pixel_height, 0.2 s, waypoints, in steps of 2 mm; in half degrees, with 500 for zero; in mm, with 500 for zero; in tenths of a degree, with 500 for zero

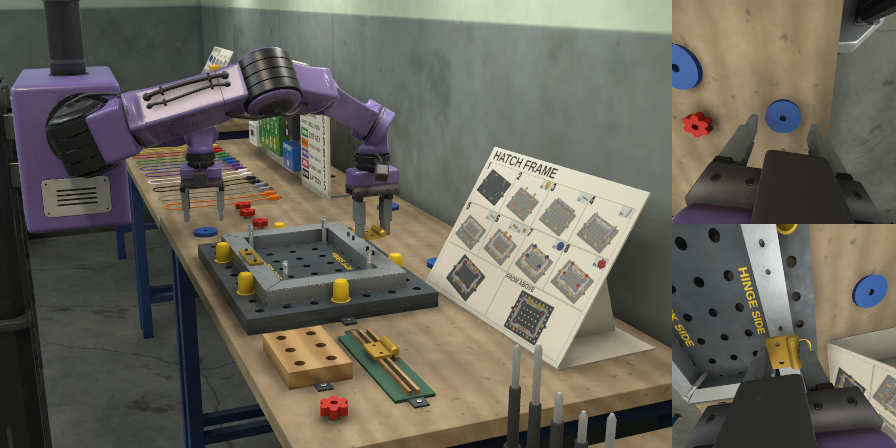R 66 453 1546, 0 100 -1, 94 0 34, 42. L -325 516 1901, 0 100 0, -100 0 -8, 71. Base. Camera 1384, 0 27 96, 100 1 0

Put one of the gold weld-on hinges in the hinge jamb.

R372237455501500499491 L203214434 B500500500
